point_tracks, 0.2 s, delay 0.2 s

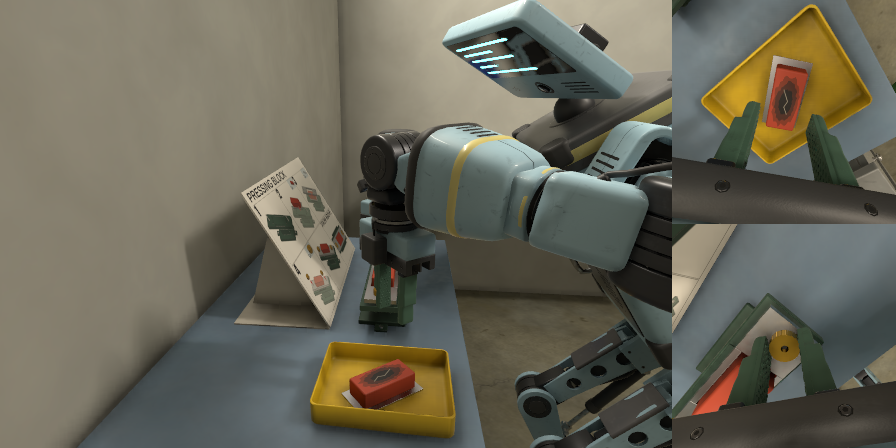R 108 60 915, 3 95 30, 72 -23 65, 25. L 83 117 599, 3 95 30, 47 25 -84, 42. Base. Camera 1229, -3 -95 -30
0: (385.4, 196.8, 0.879)
1: (378.0, 253.2, 0.900)
2: (391.4, 247.6, 0.930)
10: (394.3, 225.1, 0.563)
11: (406.6, 314.9, 0.572)
12: (380.6, 296.6, 0.625)
base: (0.000, 0.000, 0.000)

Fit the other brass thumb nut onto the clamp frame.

0: (386.0, 197.3, 0.878)
1: (376.7, 250.8, 0.917)
2: (394.7, 250.7, 0.914)
10: (394.4, 224.8, 0.563)
11: (406.6, 314.6, 0.572)
12: (380.7, 296.3, 0.625)
